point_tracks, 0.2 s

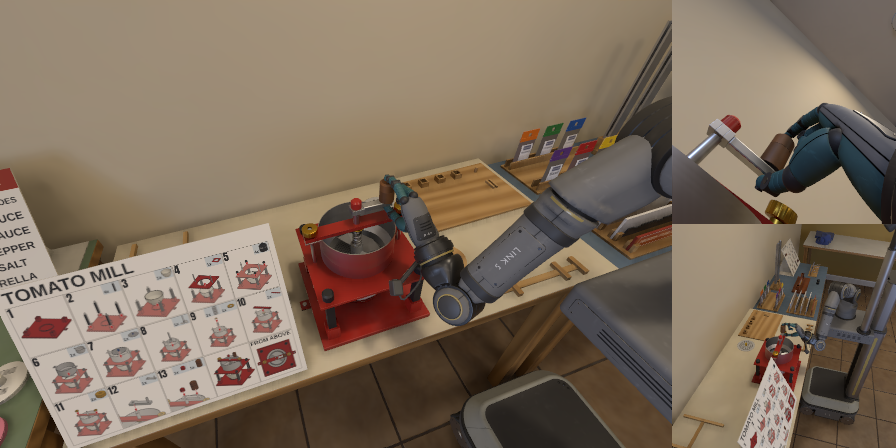R 95 -54 577, -41 -51 76, -11 -80 -59, 34, tips 12 7 105, 11 70 105, 6 36 57. Base. Camera 1409, -6 -73 -68
0: (428.7, 227.5, 0.486)
1: (387.2, 205.6, 0.593)
2: (386.9, 180.3, 0.561)
3: (0.012, 0.007, 0.105)
4: (0.011, 0.070, 0.105)
5: (0.006, 0.036, 0.057)
base: (0.000, 0.000, 0.000)

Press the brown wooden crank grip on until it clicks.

0: (428.7, 227.5, 0.486)
1: (387.2, 206.3, 0.594)
2: (386.9, 179.6, 0.560)
3: (0.012, 0.003, 0.105)
4: (0.011, 0.074, 0.105)
5: (0.006, 0.036, 0.058)
